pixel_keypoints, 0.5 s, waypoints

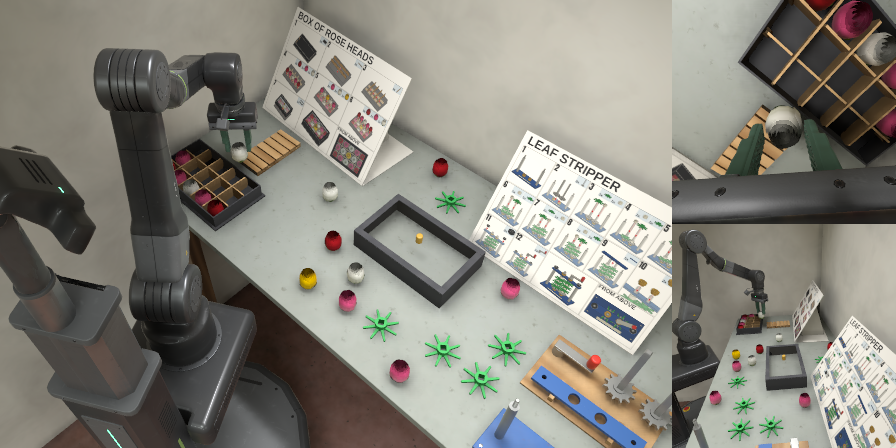R -242 -193 1515, 1 64 77, -100 2 0, 41. Base. Camera 1151, 0 -64 -77

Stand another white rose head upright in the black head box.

R343330505363385505342386505 B500500500
